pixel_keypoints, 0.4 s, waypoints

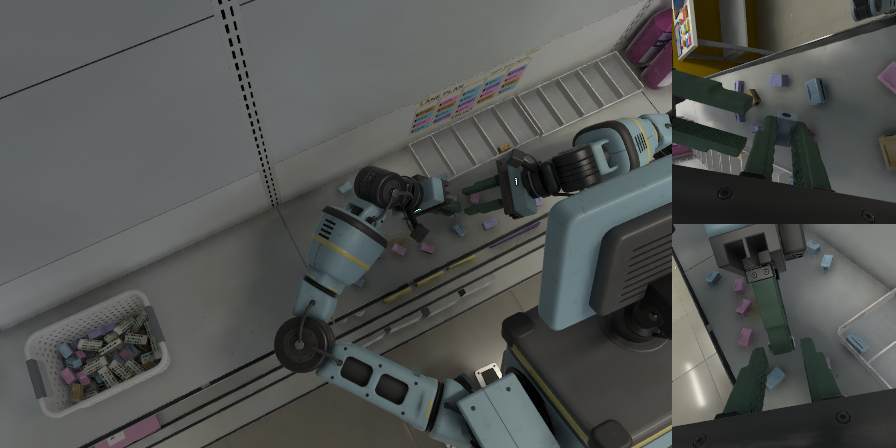R 270 -46 1118, -77 25 59, -5 -94 34, 32. L 236 -32 1144, 76 17 63, -65 28 70, 16. Base. Camera 2136, 1 -34 -94

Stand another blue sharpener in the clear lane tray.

R671450520618496518614453521 L574458500607478498619473502 B500500500
